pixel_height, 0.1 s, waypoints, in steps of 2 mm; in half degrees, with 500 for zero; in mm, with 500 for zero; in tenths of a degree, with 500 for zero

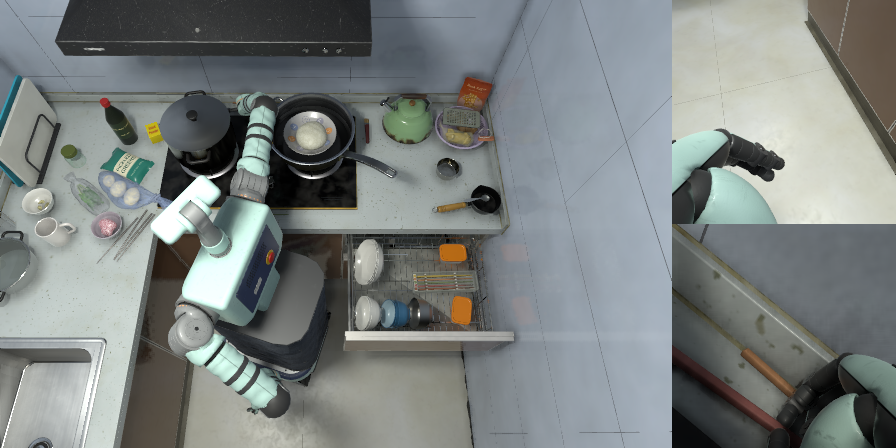R -395 1593 1296, -18 98 5, 0 -5 100, 0, tips 15 32 89, 16 48 91, 6 36 57. L -324 1811 130, -55 78 29, -15 -43 89, 81, tips 13 10 103, 18 -89 104, 3 -89 105. Base. Camera 2390, 0 91 42, 100 0 0

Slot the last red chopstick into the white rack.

R244110398499500500501t500502500i501496498m500500499 L247396290500500500500 B500500500
